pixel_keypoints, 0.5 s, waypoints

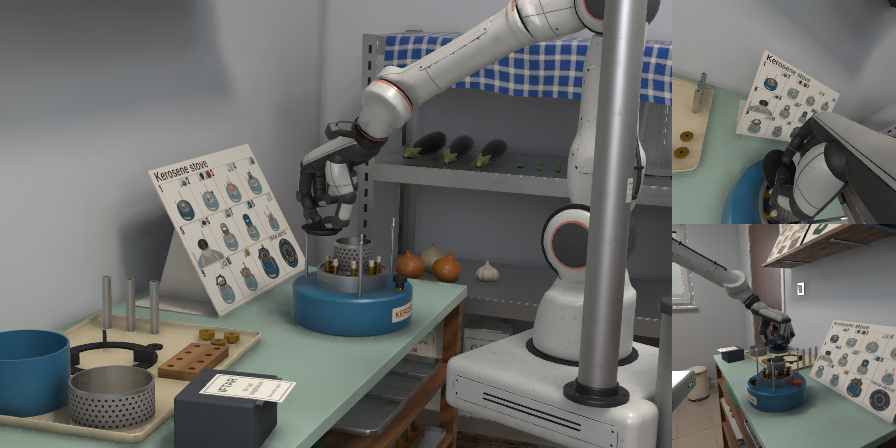R -23 7 1975, -7 97 25, -62 -24 75, 1, tips 25 50 154, 26 80 156, 9 64 89, -14 60 79, -31 59 72. Base. Camera 607, 2 -98 -21

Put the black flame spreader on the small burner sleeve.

R521409519519506520514503518t501506498i501493497m500500500r500500500l501500500 B500500500
